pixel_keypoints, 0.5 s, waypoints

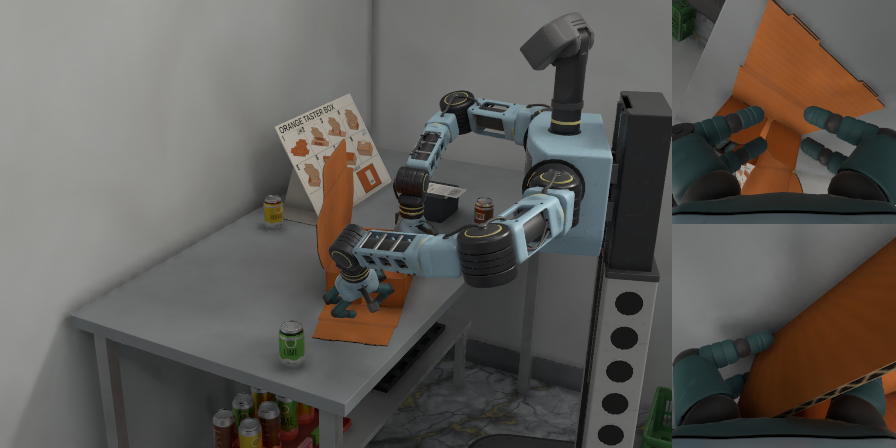R 183 101 2156, 0 92 40, -81 24 -54, 6, tips 19 -16 107, 19 6 107, -19 10 108, -19 -17 108. L 52 174 1833, 10 59 80, -91 39 -17, 34, tips 19 25 110, 19 -25 109, -19 -25 110, -19 25 109. Base. Camera 922, 0 -92 -38

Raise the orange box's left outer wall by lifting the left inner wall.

R574496502575561500569564502t500504497i500492494m500491493r500510493 L509605479512664477517634486t500501500i500500500m500500500r500501500 B500500500
